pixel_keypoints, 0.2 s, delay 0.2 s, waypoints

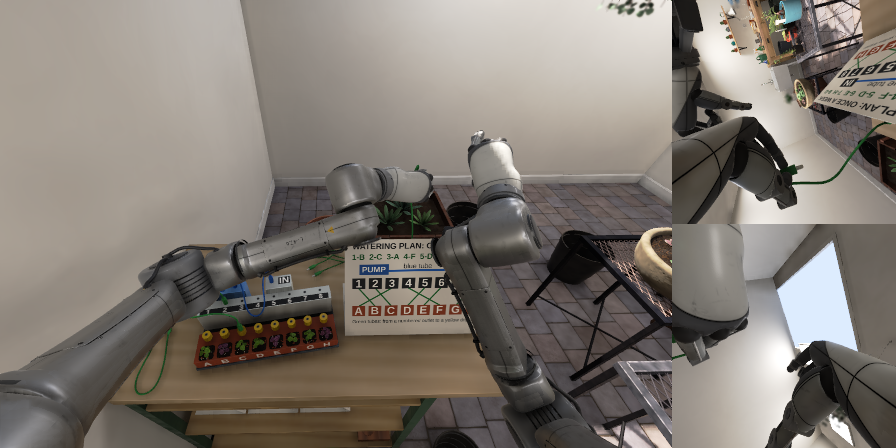R 310 -124 569, 51 -21 83, -24 -97 -9, 74, tips 9 -10 133, 16 113 134, 6 47 80, -11 43 71. L 182 -101 663, 27 -35 90, -96 -19 21, 0, tips 18 -40 122, 19 -61 124, 7 -49 67, -11 -47 60. Base. Head 0 42. Camera 817, 0 -74 -67

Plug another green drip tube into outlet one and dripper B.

R644412501652444502644373499t500500500i500500500m500500499r500500500 L573455500t502487495i502511494m500500500r500500500 B500500524 E499500
